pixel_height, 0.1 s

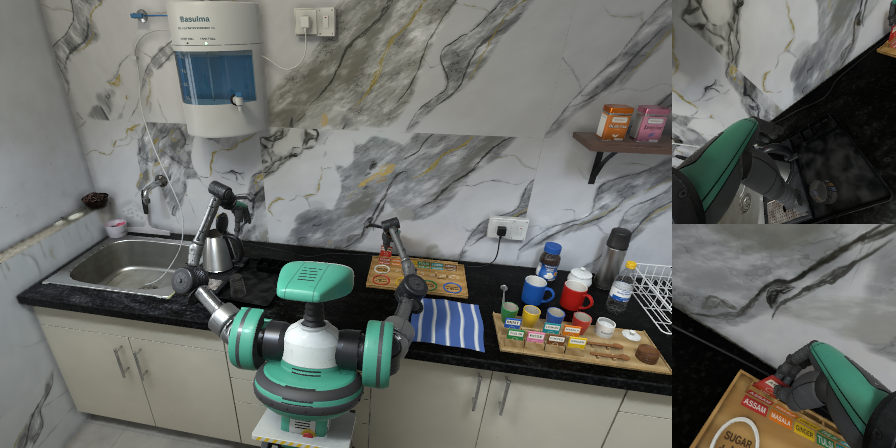R 226 921 1604, -1 99 13, 22 -13 97, 1, tips 16 38 124, 24 54 125, 6 54 126, -10 42 57, -22 41 52. L -368 702 1380, 0 100 0, -18 0 -98, 96, tips 15 12 123, 21 -106 124, 4 -106 125, -13 -107 122, -28 -104 102. Base. Camera 1010, 0 45 89, 100 1 0

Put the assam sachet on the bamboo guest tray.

R384247080499501494499t500507497i499497499m499496498r500500500l501500500 L242227308 B500500500
